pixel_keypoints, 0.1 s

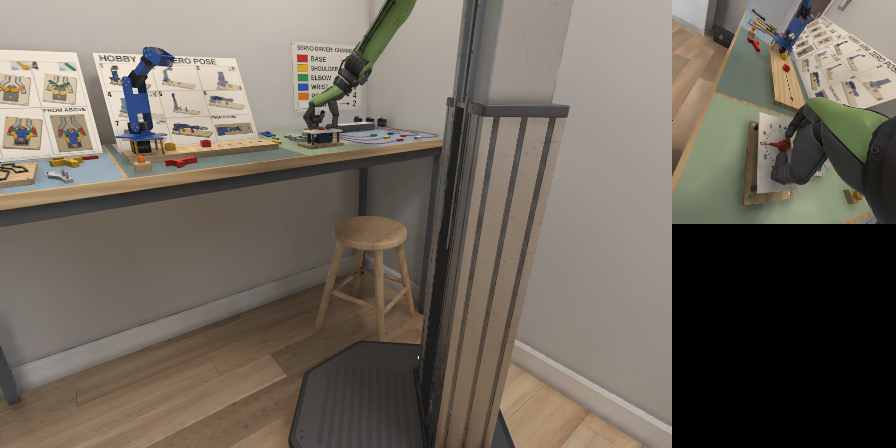R -49 -296 1132, -9 92 38, -98 -1 -21, 16, tips 17 25 106, 17 68 108, 6 44 74, -10 40 66. Base. Camera 990, 0 -93 -37

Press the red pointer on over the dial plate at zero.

R487300500488361500479359502t500500501i500499500m500500500r500500499 B500500500
